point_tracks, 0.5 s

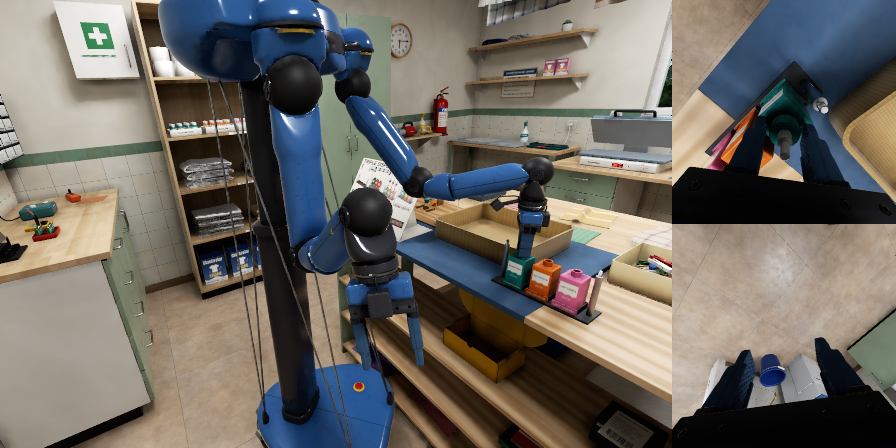R 86 202 500, 19 98 7, 97 -17 -20, 69. L 535 72 935, 5 93 37, 39 -36 85, 40. Base. Camera 555, -5 -93 -36
0: (377.1, 279.2, 0.492)
1: (362.5, 357.9, 0.509)
2: (420.7, 352.7, 0.491)
10: (529.6, 208.5, 0.891)
11: (521.8, 243.9, 0.960)
12: (523.8, 252.9, 0.909)
base: (0.000, 0.000, 0.000)

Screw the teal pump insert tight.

0: (377.2, 279.2, 0.492)
1: (362.6, 357.9, 0.509)
2: (420.8, 352.7, 0.491)
10: (529.6, 208.6, 0.891)
11: (511.9, 245.0, 0.958)
12: (533.7, 251.9, 0.912)
